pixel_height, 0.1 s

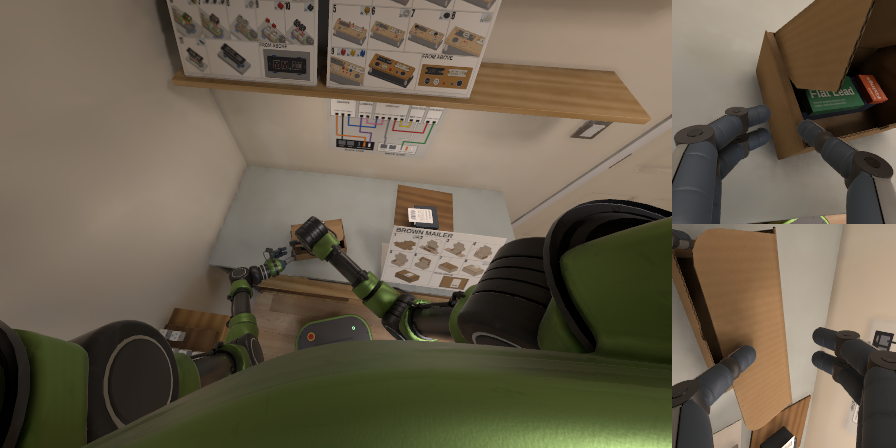R -84 796 383, -9 72 69, -10 -70 71, 50, tips 0 -34 145, 12 33 146, -12 32 146. L -212 943 355, 32 58 75, 94 -27 -20, 24, tips 0 21 146, 12 -20 146, -12 -20 146. Base. Camera 1030, 0 88 47, 100 0 0

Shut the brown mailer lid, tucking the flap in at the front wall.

R314234213496500500501t500501500i500500500m500500500 L288251082500500500501t500499500i500500500m500500500 B500500500
